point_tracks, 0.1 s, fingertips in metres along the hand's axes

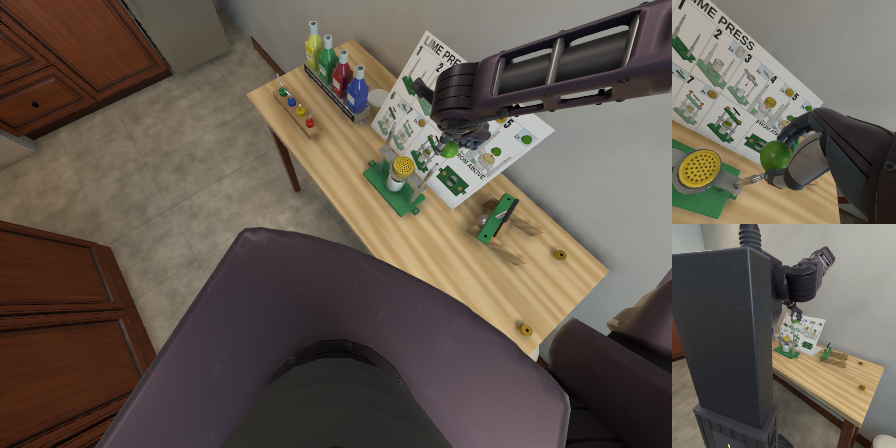R 247 -170 488, 0 31 95, 89 -44 14, 37, tips 13 13 104, 20 63 105, 5 64 105, -9 35 49, -18 34 44. Base. Camera 682, 0 -31 -95
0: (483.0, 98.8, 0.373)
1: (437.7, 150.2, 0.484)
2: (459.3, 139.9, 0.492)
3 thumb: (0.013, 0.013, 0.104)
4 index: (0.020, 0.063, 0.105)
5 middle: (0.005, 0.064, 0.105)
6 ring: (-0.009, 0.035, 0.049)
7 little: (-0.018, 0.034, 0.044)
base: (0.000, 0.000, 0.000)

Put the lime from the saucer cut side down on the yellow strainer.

0: (462.8, 101.1, 0.397)
1: (427.0, 148.9, 0.508)
2: (441.7, 140.6, 0.515)
3 thumb: (0.013, 0.021, 0.103)
4 index: (0.020, 0.060, 0.105)
5 middle: (0.005, 0.060, 0.104)
7 little: (-0.018, 0.035, 0.045)
